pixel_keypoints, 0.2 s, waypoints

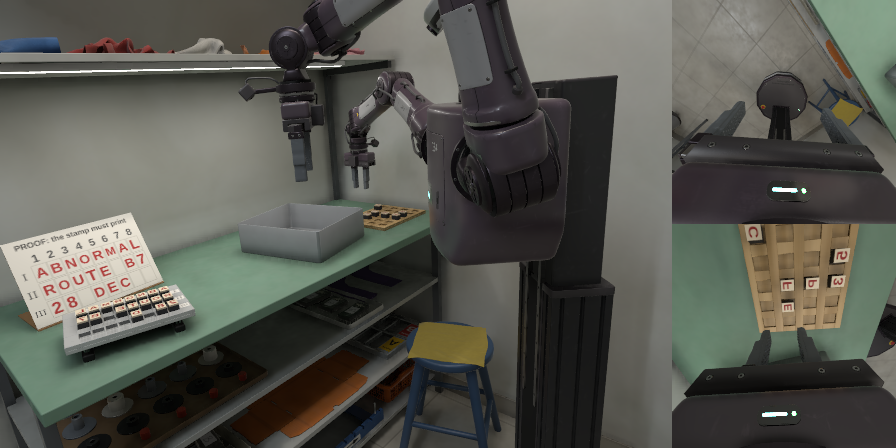R 94 -144 1663, 8 96 27, 74 13 -66, 38. L -58 -101 829, 8 96 27, 2 -27 96, 110. Base. Camera 469, -8 -96 -27

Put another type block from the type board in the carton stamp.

R522392499518440499530442499 L460317498470409498463427498 B497497489
